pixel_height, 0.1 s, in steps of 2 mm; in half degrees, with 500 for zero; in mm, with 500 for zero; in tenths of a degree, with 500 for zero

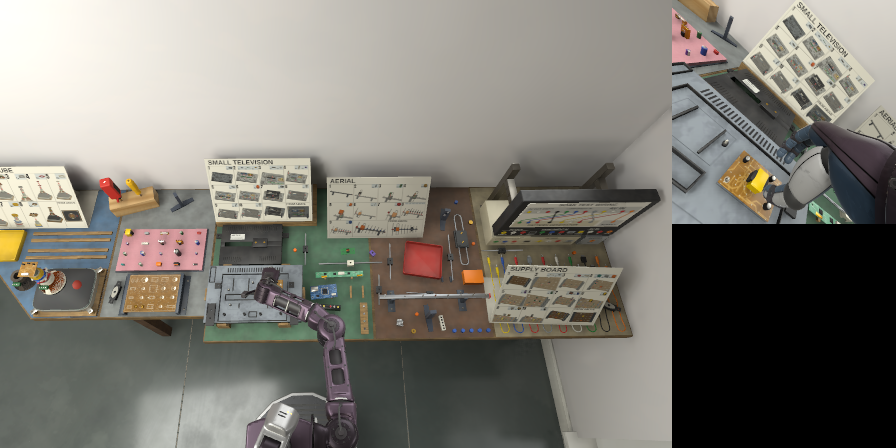R -238 1567 510, 0 100 0, -2 0 100, 35, tips 13 15 104, 19 63 105, 5 64 105, -9 34 56, -18 34 49. Base. Camera 2472, 1 90 43, 100 -1 0

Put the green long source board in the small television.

R268280456500500500500t500500500i500500500m500500500r500500499l500499501 B500500500
